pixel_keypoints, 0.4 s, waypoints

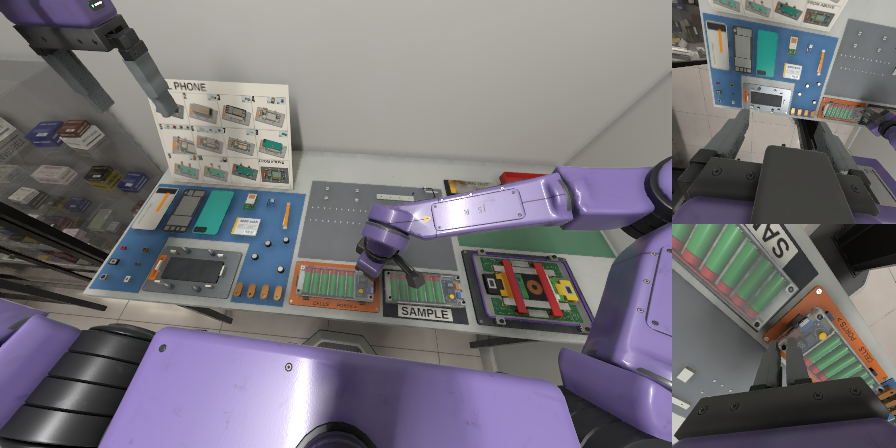R 88 117 557, 0 53 85, -61 67 -42, 12. L -300 -179 330, 0 53 85, 99 10 -7, 94. Base. Head 7 58. Camera 1383, 0 -53 -85

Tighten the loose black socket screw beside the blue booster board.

R542537500539565494531572507 B500500500
